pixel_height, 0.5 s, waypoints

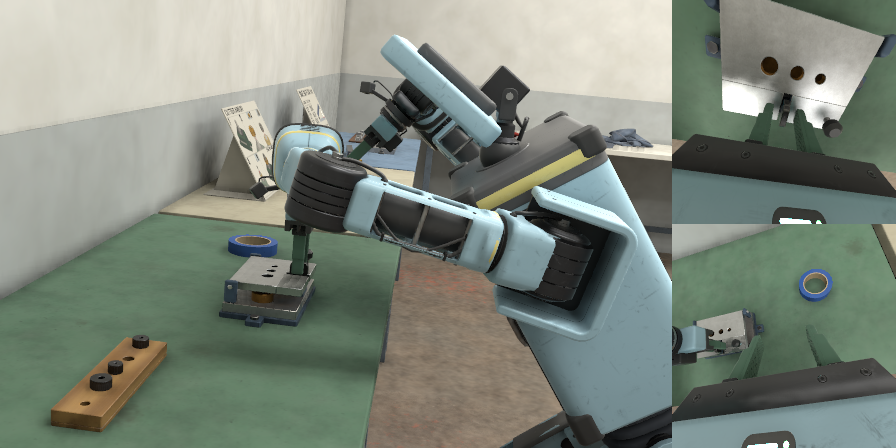R 45 230 1581, -64 76 8, 13 1 99, 60. L -33 392 1362, 0 100 1, 12 -1 99, 30. Base. Camera 473, 2 22 97, 100 -9 0

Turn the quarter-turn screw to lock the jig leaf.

R347162243500500500500 L299263081500500500471 B500500500
